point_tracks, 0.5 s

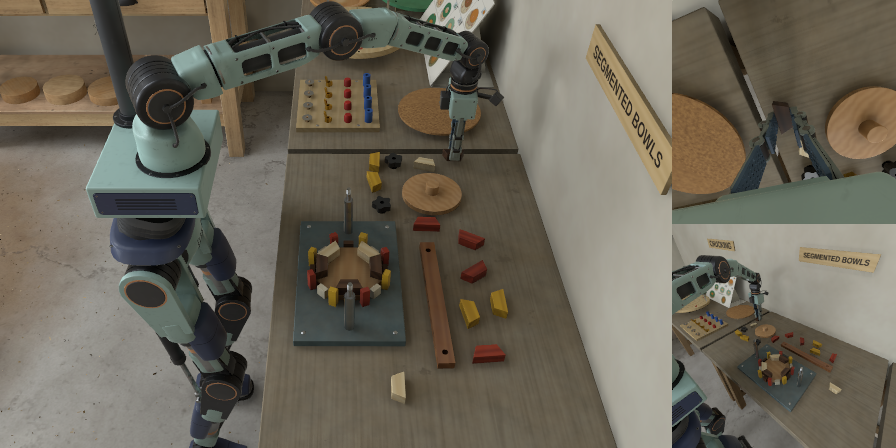R 304 -192 1643, 1 72 70, -5 70 -72, 23. Base. Camera 1042, 0 -72 -69
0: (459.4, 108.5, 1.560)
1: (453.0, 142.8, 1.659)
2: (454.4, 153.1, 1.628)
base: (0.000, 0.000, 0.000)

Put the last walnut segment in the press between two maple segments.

0: (452.2, 105.8, 1.473)
1: (445.7, 143.5, 1.569)
2: (446.8, 151.6, 1.546)
